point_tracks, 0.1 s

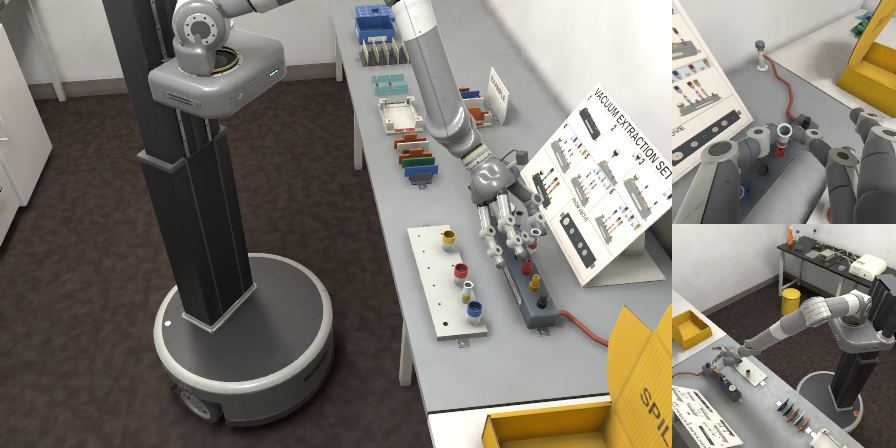R 403 15 1235, 60 80 -5, -69 48 -54, 11, tips 0 -18 175, 30 94 176, 0 16 178, -30 95 176. Base. Camera 1006, -3 -75 -67
0: (495.9, 183.8, 1.240)
1: (535.4, 226.8, 1.243)
2: (527.8, 234.1, 1.226)
3: (0.000, -0.018, 0.175)
4: (0.030, 0.094, 0.176)
5: (0.000, 0.016, 0.178)
6: (-0.030, 0.095, 0.176)
base: (0.000, 0.000, 0.000)

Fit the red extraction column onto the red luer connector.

0: (496.2, 187.6, 1.247)
1: (534.2, 231.6, 1.247)
2: (529.2, 236.4, 1.236)
3: (0.000, 0.013, 0.159)
4: (0.030, 0.095, 0.176)
5: (0.000, -0.031, 0.148)
